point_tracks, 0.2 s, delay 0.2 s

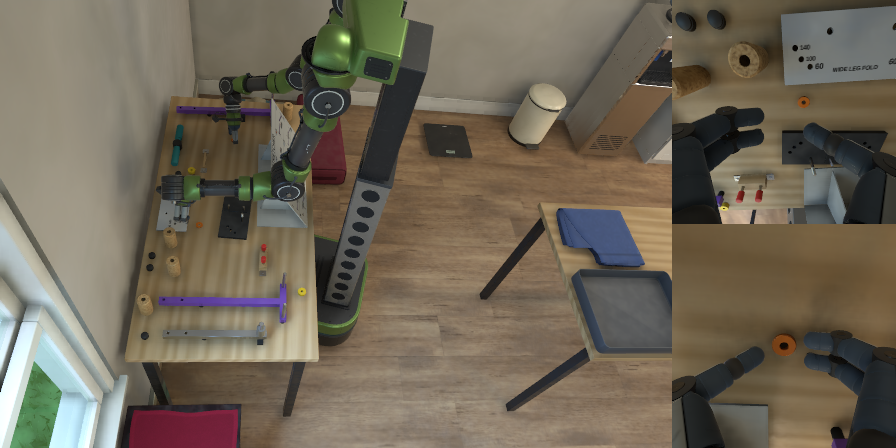R -429 -358 2197, -15 57 81, -21 -82 54, 37, tips 0 -27 130, 12 26 131, -12 26 131. L -516 -40 1800, -14 57 81, 10 -81 58, 36, tips 0 27 129, 12 -26 131, -12 -26 130. Base. Camera 2446, 15 -57 -81
0: (232.7, 117.0, 2.099)
1: (233.8, 142.8, 2.181)
2: (232.3, 133.0, 2.212)
3: (0.000, -0.027, 0.130)
4: (0.012, 0.026, 0.131)
5: (-0.012, 0.026, 0.131)
10: (182.1, 189.9, 1.703)
11: (187.5, 205.0, 1.816)
12: (183.2, 218.0, 1.784)
13: (0.000, 0.027, 0.129)
14: (0.012, -0.026, 0.131)
15: (-0.012, -0.026, 0.130)
base: (0.000, 0.000, 0.000)

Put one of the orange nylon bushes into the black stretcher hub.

0: (232.8, 118.7, 2.106)
1: (233.8, 144.4, 2.188)
2: (232.4, 134.4, 2.219)
3: (0.000, -0.028, 0.130)
4: (0.012, 0.027, 0.131)
5: (-0.012, 0.027, 0.131)
10: (182.2, 190.0, 1.703)
11: (187.6, 204.9, 1.816)
12: (183.2, 218.1, 1.783)
14: (0.012, -0.026, 0.130)
15: (-0.012, -0.027, 0.131)
